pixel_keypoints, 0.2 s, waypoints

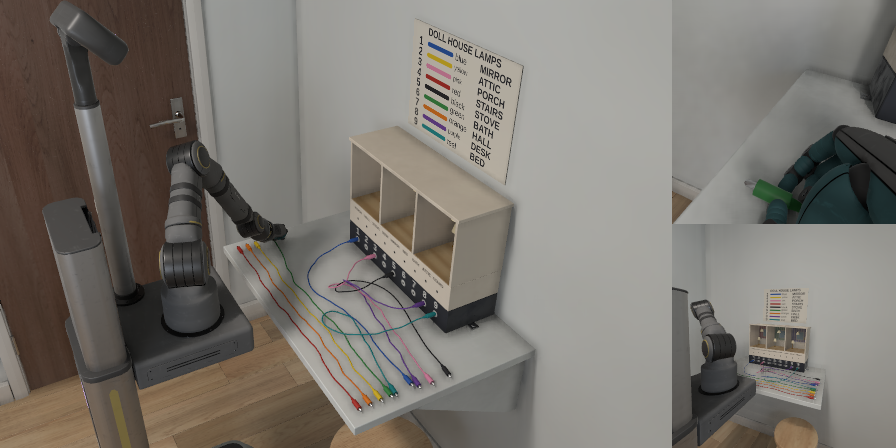R -195 48 2109, -25 44 86, 89 -24 38, 1, tips 15 29 89, 15 48 91, 6 36 58. Base. Camera 1189, 0 -84 -54

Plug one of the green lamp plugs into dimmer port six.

R444478483438505486441504484t500506498i501494496m500500498 B500500500
